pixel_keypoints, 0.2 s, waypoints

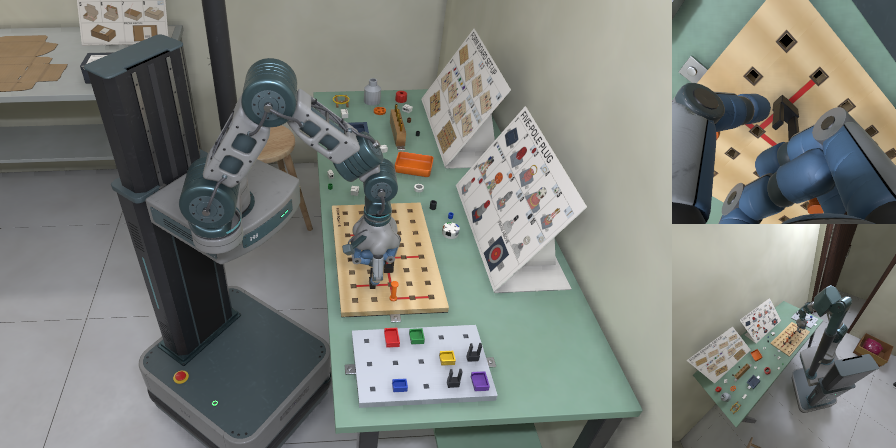R 88 107 1339, 0 75 66, -7 -66 75, 38, tips 0 -28 158, -15 0 129, 0 29 157, 23 0 97. Base. Camera 1042, 1 -75 -66

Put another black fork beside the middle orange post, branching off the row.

R549506476545576479545552476t500500500i498500498m500500499r501500502 B500500500
